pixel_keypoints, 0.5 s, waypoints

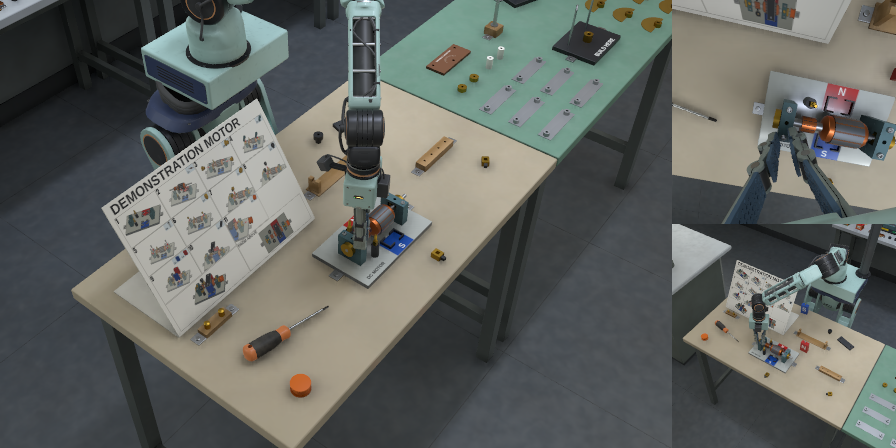R 52 25 1692, 0 71 71, 20 -69 69, 16. Base. Camera 1301, 0 -71 -71

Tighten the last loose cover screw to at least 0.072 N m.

R525452500531522503517510497 B500500500
